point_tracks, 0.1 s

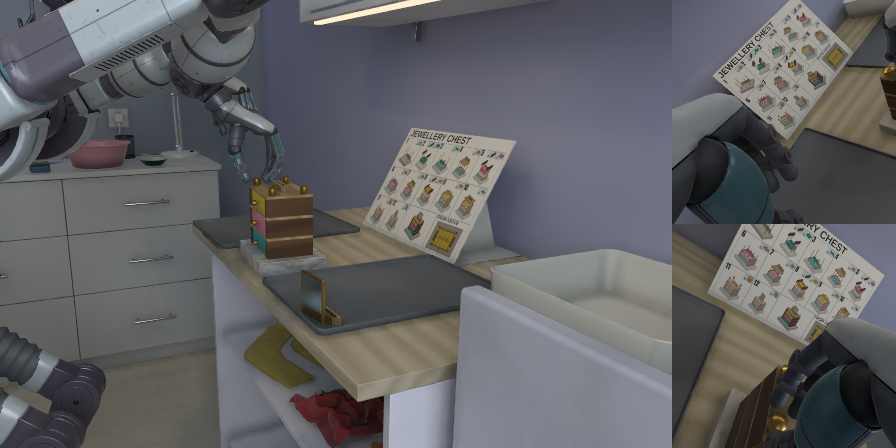R -178 -112 1343, 4 98 19, 97 -8 21, 22, tips 22 37 153, 34 79 155, 9 79 155. L -272 -253 1581, 5 97 23, -100 3 9, 28, tips 22 -34 153, 34 -83 155, 9 -82 154. Base. Camera 388, 0 -97 -23
0: (251.9, 118.9, 1.320)
1: (246.0, 173.8, 1.339)
2: (264.7, 172.6, 1.348)
3: (0.022, 0.037, 0.153)
4: (0.034, 0.079, 0.155)
5: (0.009, 0.079, 0.155)
10: (227.3, 80.1, 1.554)
11: (222.6, 127.3, 1.583)
12: (240.6, 126.4, 1.578)
13: (0.022, -0.034, 0.153)
14: (0.034, -0.083, 0.155)
15: (0.009, -0.082, 0.154)
base: (0.000, 0.000, 0.000)

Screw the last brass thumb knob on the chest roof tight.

0: (250.9, 119.9, 1.318)
1: (246.2, 175.1, 1.334)
2: (263.7, 173.2, 1.353)
3: (0.021, 0.037, 0.153)
4: (0.034, 0.079, 0.154)
10: (227.2, 80.1, 1.554)
11: (222.5, 127.3, 1.583)
12: (240.4, 126.4, 1.579)
